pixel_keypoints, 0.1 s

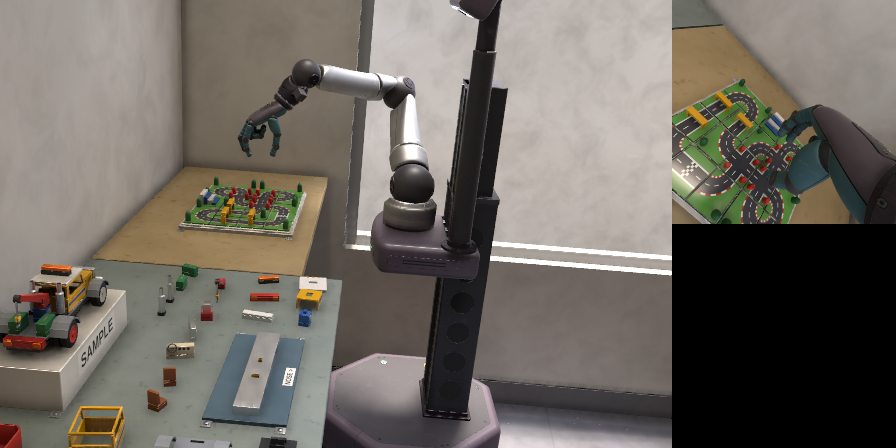R -200 -193 1831, -7 94 34, -98 0 -19, 47, tips 15 16 124, 24 78 125, 6 78 125, -10 40 66, -21 39 59. Base. Camera 623, 6 -94 -34

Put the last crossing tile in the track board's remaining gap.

R426322499439389499411388499t500500500i500500500m500500500r500499500l501500500 B500500500
